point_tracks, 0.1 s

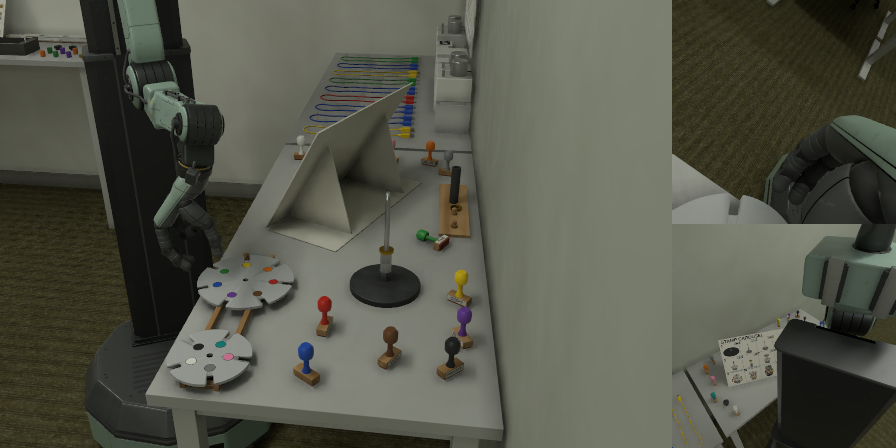R -262 60 1276, 41 83 38, -90 30 31, 50, tips 20 22 149, 31 90 150, 8 91 150, -13 48 80. Base. Camera 728, 0 -88 -47
0: (168.6, 201.7, 1.229)
1: (214.9, 248.7, 1.265)
2: (184.8, 258.8, 1.286)
3: (0.020, 0.022, 0.149)
4: (0.031, 0.090, 0.150)
5: (0.008, 0.091, 0.150)
6: (-0.013, 0.048, 0.080)
base: (0.000, 0.000, 0.000)

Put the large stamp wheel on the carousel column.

0: (173.7, 215.5, 1.243)
1: (219.5, 261.5, 1.279)
2: (189.4, 271.4, 1.300)
3: (0.020, 0.021, 0.149)
5: (0.008, 0.091, 0.149)
6: (-0.013, 0.048, 0.079)
